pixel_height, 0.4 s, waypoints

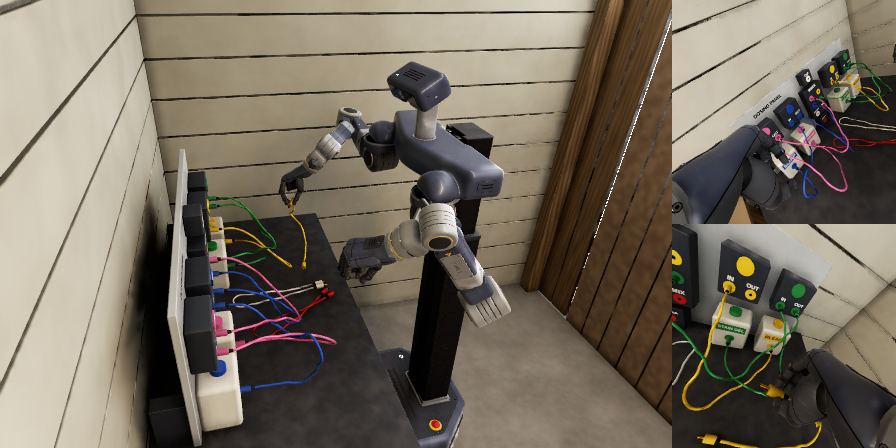R -142 779 1481, -8 99 -15, -98 -5 19, 8, tips 15 36 124, 23 60 125, 6 59 125, -10 43 56, -22 41 51. L 54 607 817, -17 96 21, 96 22 -20, 12, tips 15 -28 124, 16 -66 125, 6 -44 75, -10 -40 66, -21 -39 59. Base. Camera 1014, 1 51 86, 100 -2 0

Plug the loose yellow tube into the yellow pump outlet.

R281198249500535500492t502520492i498489496m499491496r500500500l500500500 L354274407500500500499t500500500i500500500m500500500r500500499l501500499 B500500500
